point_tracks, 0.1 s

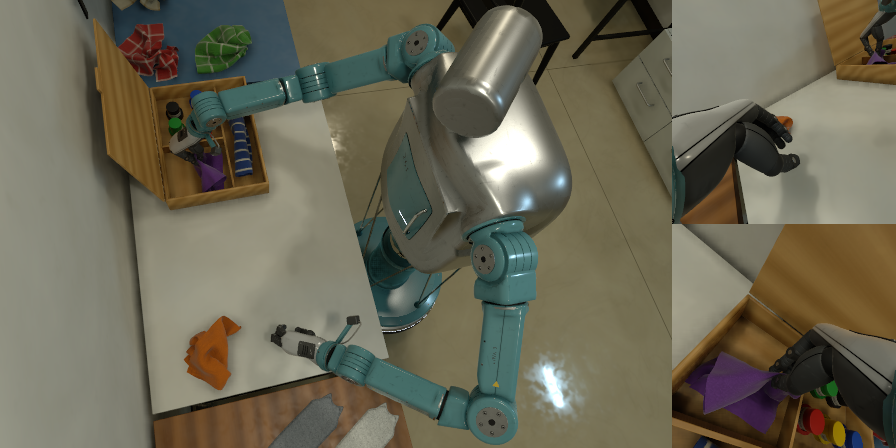R -391 -179 1322, 8 34 94, -99 12 4, 0, tips 12 34 125, 24 44 124, 2 51 127. L -109 259 1164, -27 -7 96, 96 9 28, 20, tips 15 -29 124, 21 -65 125, 4 -64 125. Base. Camera 1275, 12 -36 -92
0: (176.9, 136.1, 1.210)
1: (197.2, 157.8, 1.322)
2: (190.1, 158.7, 1.323)
3: (0.012, 0.034, 0.125)
4: (0.024, 0.044, 0.124)
5: (0.002, 0.051, 0.127)
10: (300.2, 345.1, 1.049)
11: (298.2, 329.7, 1.170)
12: (281.9, 329.2, 1.158)
13: (0.015, -0.029, 0.124)
14: (0.021, -0.065, 0.125)
15: (0.004, -0.064, 0.125)
base: (0.000, 0.000, 0.000)

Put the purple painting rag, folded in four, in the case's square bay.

0: (174.5, 139.3, 1.218)
1: (193.3, 160.5, 1.331)
2: (186.2, 161.6, 1.331)
3: (0.017, 0.059, 0.116)
4: (0.019, 0.036, 0.119)
5: (0.005, 0.042, 0.122)
13: (0.015, -0.028, 0.124)
